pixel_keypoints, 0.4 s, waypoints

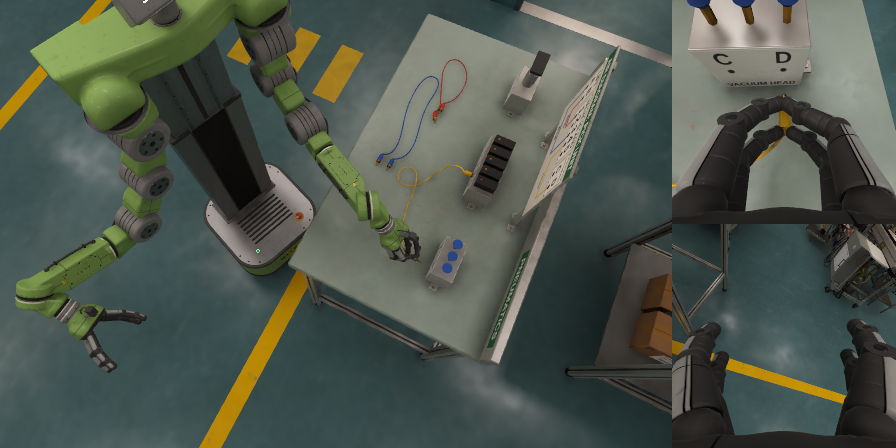R -576 322 1193, 73 58 36, -22 70 -68, 126, tips 18 -74 147, 18 74 147, -18 74 147, -18 -74 147. L 228 92 1332, 56 56 61, -51 81 -27, 0, tips 18 3 146, 18 -6 147, -18 -7 147, -18 10 147. Base. Camera 1361, -1 -32 -95

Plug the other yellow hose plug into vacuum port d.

R249641500 L555513499572550499577538501t500465472i500550454m500548456r500451458 B500500500
